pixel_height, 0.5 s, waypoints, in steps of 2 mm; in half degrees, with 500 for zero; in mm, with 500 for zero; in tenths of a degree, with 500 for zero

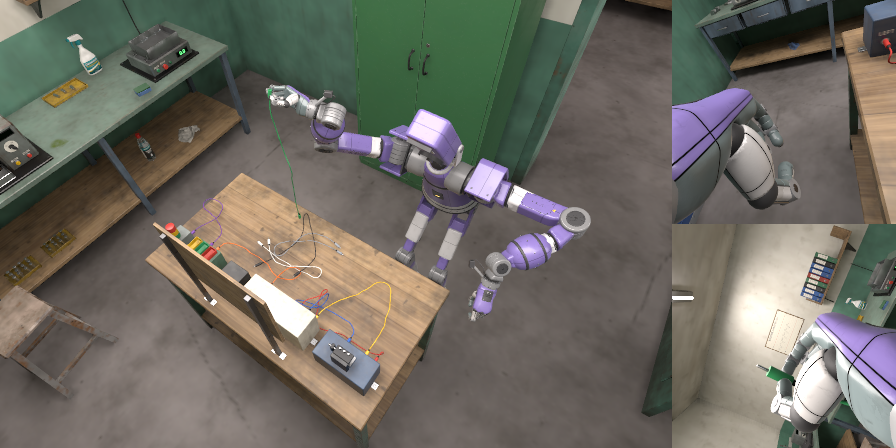R -282 805 1084, -86 -33 -39, -41 0 91, 0, tips 18 36 105, 19 56 107, 7 45 63, -11 43 56. L 385 1485 641, -24 97 5, 21 0 98, 11, tips 17 -28 106, 18 -66 108, 7 -43 74, -10 -40 66. Base. Camera 2427, -6 81 58, 100 8 0

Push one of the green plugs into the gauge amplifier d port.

R263075855500502502500t503517491i504481486m500500500r500500500 L469310471500500500501t500501500i500500500m500499499r500500500
